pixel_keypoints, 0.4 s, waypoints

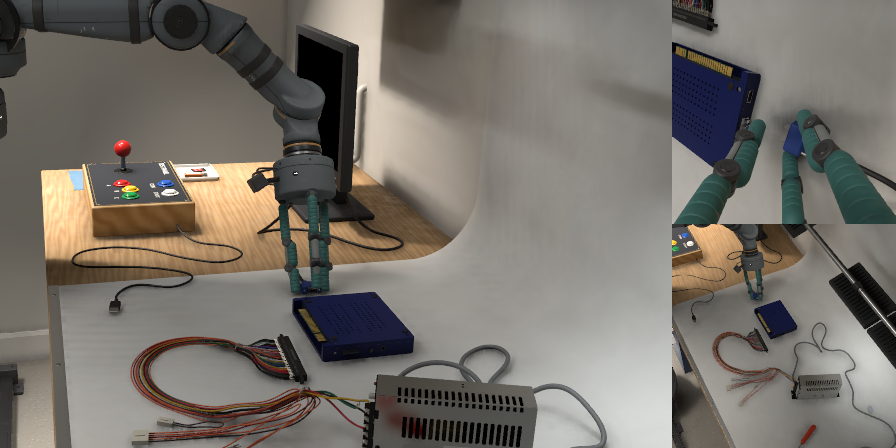R -39 93 1433, 8 98 -19, -96 12 23, 40. Base. Camera 563, 4 -95 -31

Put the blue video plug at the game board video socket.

R470496528500576500468594495
